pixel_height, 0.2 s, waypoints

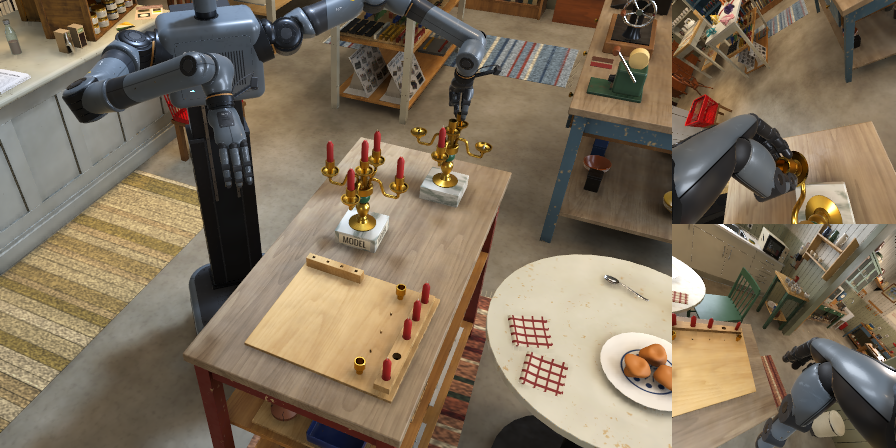R -226 781 1171, 0 100 0, 30 0 -95, 96, tips 17 -13 122, 29 106 123, 6 107 125, -18 107 121. L 410 963 1744, -1 95 -31, 4 -31 -95, 21, tips 16 -28 123, 25 -64 125, 6 -66 124, -14 -43 56. Base. Camera 1205, 0 63 78, 100 0 0

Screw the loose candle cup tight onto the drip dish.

R238165424500500500500t500500500 L461114241499554498486t500493498i500505498m500503499r500500500 B500500500
